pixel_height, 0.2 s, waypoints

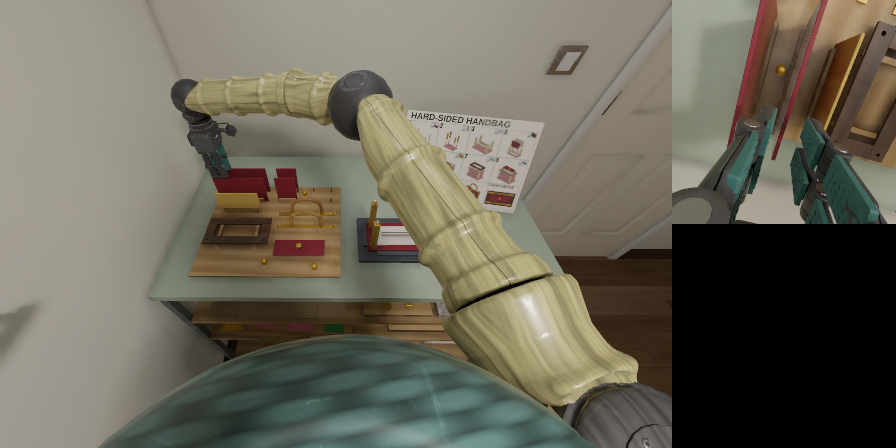R -372 573 694, 0 100 0, 0 0 -100, 26. Base. Head -10 51. Camera 731, 0 78 63, 100 0 0

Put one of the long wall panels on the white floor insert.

R220168156 B500500500
